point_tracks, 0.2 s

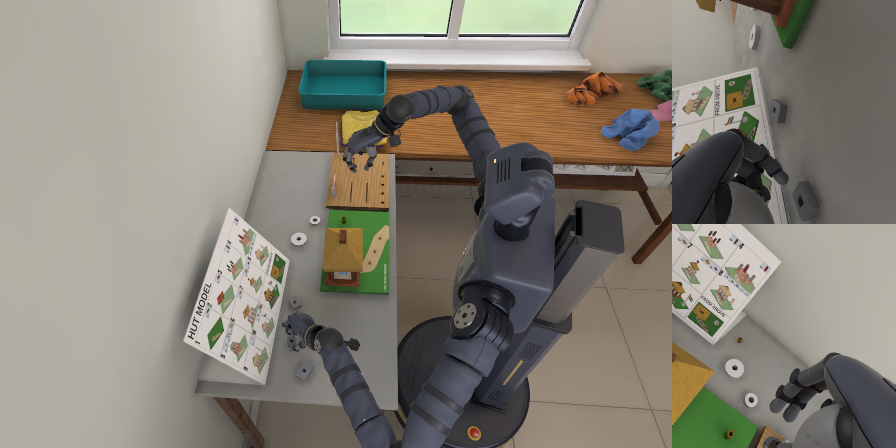R 74 -172 1277, 3 63 77, -100 0 4, 21, tips 15 29 124, 24 64 125, 6 65 125, -10 40 66, -21 39 60. L -127 334 1236, -55 60 59, 15 76 -63, 25, tips 15 -19 124, 15 -75 126, 6 -43 74, -10 -40 66, -22 -39 60. Base. Camera 1187, -4 -64 -77
0: (359.9, 134.1, 1.184)
1: (366.2, 165.8, 1.276)
2: (352.7, 165.9, 1.278)
3: (0.015, 0.029, 0.124)
4: (0.024, 0.064, 0.125)
5: (0.006, 0.065, 0.125)
6: (-0.010, 0.040, 0.066)
7: (-0.021, 0.039, 0.060)
10: (312.7, 318.4, 1.166)
11: (292.1, 344.8, 1.222)
12: (290.8, 330.3, 1.251)
13: (0.015, -0.019, 0.124)
14: (0.015, -0.075, 0.126)
15: (0.006, -0.043, 0.074)
16: (-0.010, -0.040, 0.066)
17: (-0.022, -0.039, 0.060)
base: (0.000, 0.000, 0.000)

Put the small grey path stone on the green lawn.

0: (360.0, 134.1, 1.184)
1: (366.2, 165.8, 1.276)
2: (352.9, 165.9, 1.278)
5: (0.006, 0.064, 0.125)
7: (-0.021, 0.039, 0.059)
10: (313.0, 320.0, 1.174)
11: (292.5, 346.3, 1.230)
12: (291.1, 331.8, 1.258)
17: (-0.021, -0.039, 0.060)
